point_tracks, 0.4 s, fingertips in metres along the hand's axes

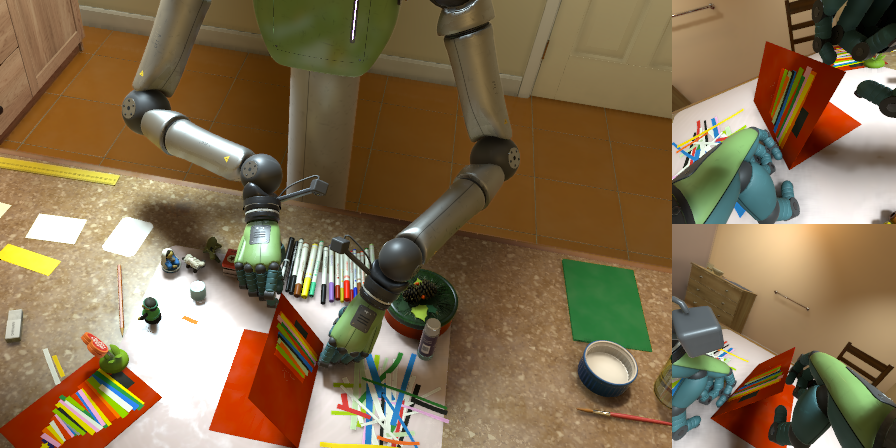R -100 132 1195, 12 93 35, -8 36 -93, 18, tips 16 24 106, 17 70 107, 6 43 74, -10 40 66, -22 39 59. L -16 222 1273, -40 49 77, 33 -71 62, 18, tips 17 -24 106, 17 -72 108, 6 -44 75, -10 -40 66, -21 -39 60. Camera 1806, 8 -70 -71
0: (265.3, 235.4, 1.153)
1: (277.6, 295.7, 1.212)
2: (274.1, 306.1, 1.177)
3 thumb: (0.016, 0.024, 0.106)
4 index: (0.017, 0.070, 0.107)
5 middle: (0.006, 0.043, 0.074)
6 ring: (-0.010, 0.040, 0.066)
7 little: (-0.022, 0.039, 0.059)
10: (353.7, 320.4, 1.180)
11: (329.5, 337.2, 1.285)
12: (322.2, 354.6, 1.261)
13 thumb: (0.017, -0.024, 0.106)
14 index: (0.017, -0.072, 0.108)
15 middle: (0.006, -0.044, 0.075)
16 ring: (-0.010, -0.040, 0.066)
17 little: (-0.021, -0.039, 0.060)

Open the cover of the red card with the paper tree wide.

0: (288.5, 233.5, 1.139)
1: (304.3, 293.5, 1.199)
2: (302.0, 304.3, 1.163)
3 thumb: (0.017, 0.023, 0.106)
4 index: (0.017, 0.070, 0.108)
5 middle: (0.006, 0.044, 0.075)
6 ring: (-0.010, 0.040, 0.067)
7 little: (-0.021, 0.038, 0.059)
10: (356.9, 322.3, 1.182)
11: (327.0, 336.1, 1.285)
12: (320.5, 354.4, 1.261)
13 thumb: (0.018, -0.024, 0.106)
14 index: (0.016, -0.074, 0.109)
17 little: (-0.020, -0.039, 0.060)
